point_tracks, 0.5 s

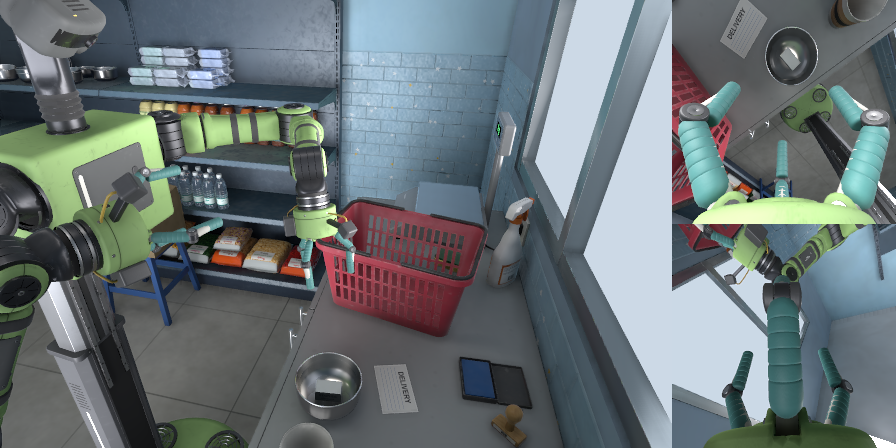R -204 -23 590, 61 -33 73, -79 -34 51, 102. L -26 108 827, 11 97 23, -37 25 -89, 102. Camera 770, 0 -87 -49
0: (109.9, 236.1, 0.503)
1: (221.1, 221.0, 0.559)
2: (168.8, 194.2, 0.621)
10: (314.7, 218.7, 0.800)
11: (309.1, 288.2, 0.773)
12: (333.2, 265.8, 0.882)

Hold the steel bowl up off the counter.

0: (109.9, 236.0, 0.503)
1: (221.1, 220.8, 0.559)
2: (168.7, 194.1, 0.621)
10: (314.5, 222.9, 0.801)
11: (308.8, 292.5, 0.778)
12: (333.5, 268.2, 0.886)
